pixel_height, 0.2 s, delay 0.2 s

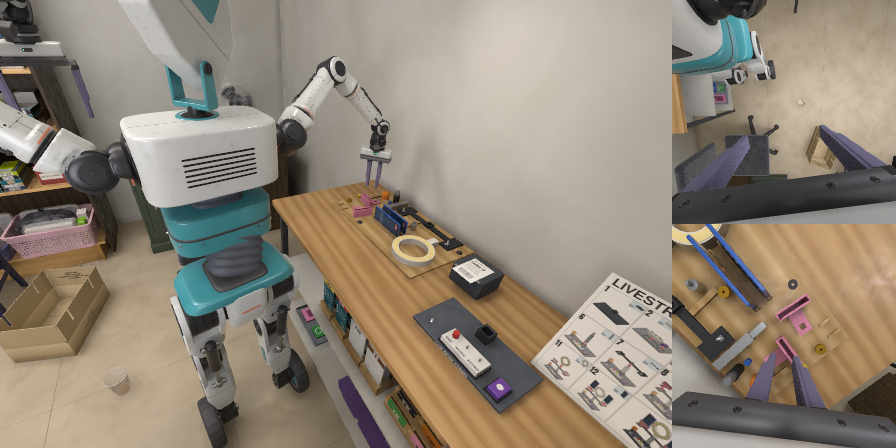R 201 600 1229, 0 100 -1, -94 0 34, 30. L -718 248 812, 0 100 0, -80 0 -60, 128. Base. Camera 720, 3 56 83, 100 -6 0

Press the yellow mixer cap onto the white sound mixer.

R366180120501468500500 L057114472 B500500500
